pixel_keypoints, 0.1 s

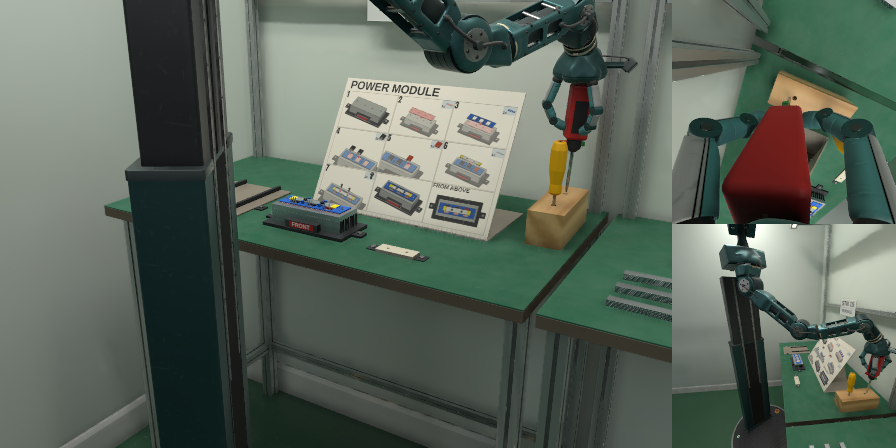R 475 -196 1376, 4 91 41, -65 33 -69, 38, tips 0 -31 151, 25 15 150, -19 11 147. Base. Camera 1303, -1 -94 -34

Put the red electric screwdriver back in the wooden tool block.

R740267500738353496729361503t500531486i467480479m527484484 B500500500
